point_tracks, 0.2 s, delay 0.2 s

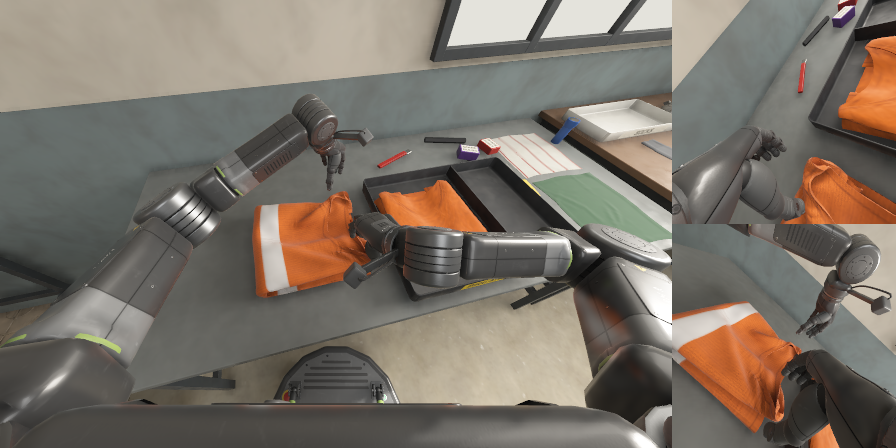R 61 56 506, -5 49 87, -39 -81 43, 69, tips 15 5 124, 21 89 125, 4 89 125, -12 90 122, -28 90 109. L -4 -135 648, -4 70 71, -29 68 -68, 70, tips 15 -4 125, 21 -89 125, 4 -89 125, -13 -90 122, -28 -91 108. Base. Head 0 50. Camera 561, 0 -60 -80
0: (372.7, 221.2, 0.402)
1: (371.1, 265.4, 0.486)
2: (353.6, 231.3, 0.525)
3: (0.015, 0.005, 0.124)
4: (0.021, 0.089, 0.125)
5: (0.004, 0.089, 0.125)
6: (-0.012, 0.090, 0.122)
7: (-0.028, 0.090, 0.109)
10: (335.0, 135.7, 0.562)
11: (328.7, 185.0, 0.617)
12: (337.8, 168.4, 0.678)
13: (0.015, -0.004, 0.125)
14: (0.021, -0.089, 0.125)
15: (0.004, -0.089, 0.125)
16: (-0.013, -0.090, 0.122)
17: (-0.028, -0.091, 0.108)
base: (0.000, 0.000, 0.000)
head: (0.002, 0.874)

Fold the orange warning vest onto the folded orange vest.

0: (371.5, 225.9, 0.410)
1: (369.2, 267.7, 0.496)
2: (353.0, 233.4, 0.534)
5: (0.004, 0.090, 0.125)
7: (-0.028, 0.091, 0.109)
10: (335.3, 139.8, 0.574)
11: (328.3, 188.1, 0.625)
12: (337.8, 172.3, 0.688)
17: (-0.027, -0.091, 0.109)
